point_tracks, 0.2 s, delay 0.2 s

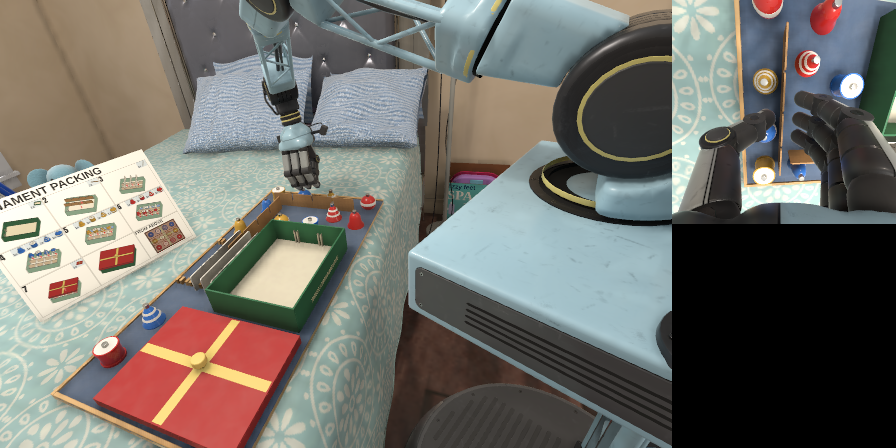R -79 -137 1086, 27 89 37, -37 45 -81, 22, tips 0 -24 176, 30 22 178, 0 22 178, -30 22 178. Base. Camera 570, -12 -84 -54
0: (297.4, 141.1, 1.042)
1: (312.3, 176.4, 1.104)
2: (306.4, 181.2, 1.069)
3: (0.000, -0.024, 0.176)
4: (0.030, 0.022, 0.178)
5: (0.000, 0.022, 0.178)
6: (-0.030, 0.022, 0.178)
base: (0.000, 0.000, 0.000)

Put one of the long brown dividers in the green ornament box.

0: (298.7, 148.0, 1.053)
1: (313.4, 182.6, 1.115)
2: (307.6, 187.5, 1.080)
3: (0.000, -0.023, 0.175)
